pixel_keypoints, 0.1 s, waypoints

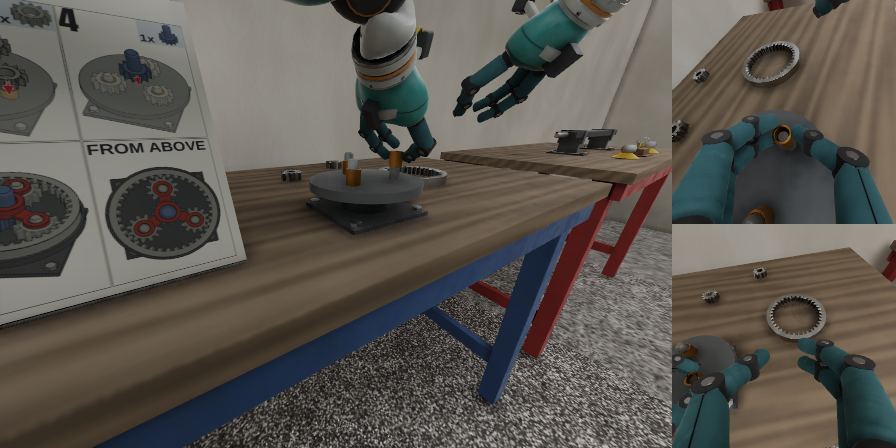R 233 -196 406, -28 31 91, 93 -14 33, 30, tips 0 -25 146, 12 23 146, -12 23 147. L 98 -116 378, 32 30 90, 75 51 -43, 15, tips 0 17 145, 12 -15 145, -12 -17 147. Base. Camera 140, 0 -92 -39

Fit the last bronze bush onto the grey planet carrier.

R712218499625326501645326498t500499500i500499500m500500500 L551322522566409524554400508t500498499i500500500m500504499 B500500500
